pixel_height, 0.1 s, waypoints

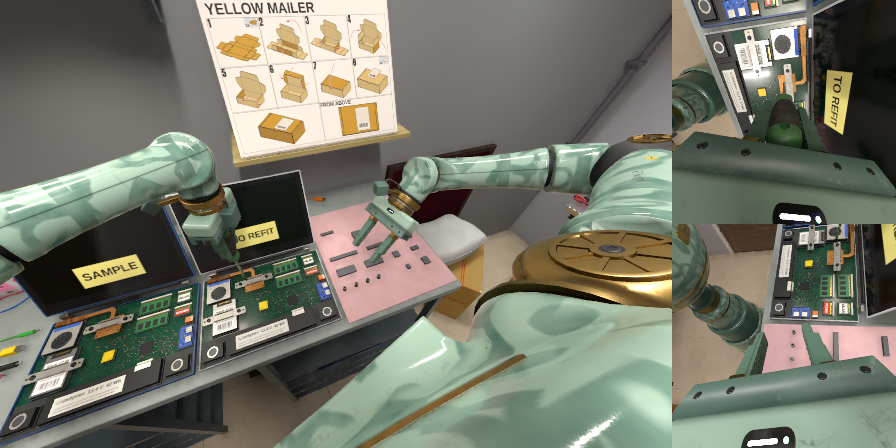R 71 422 324, -57 71 -41, -58 0 81, 49. L -235 388 306, -3 100 0, 1 0 100, 33. Base. Head -36 46. Camera 586, 0 72 69, 100 0 0

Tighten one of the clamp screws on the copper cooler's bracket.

R365248164500500499500 L224244191501490497490 B500500500 E501500
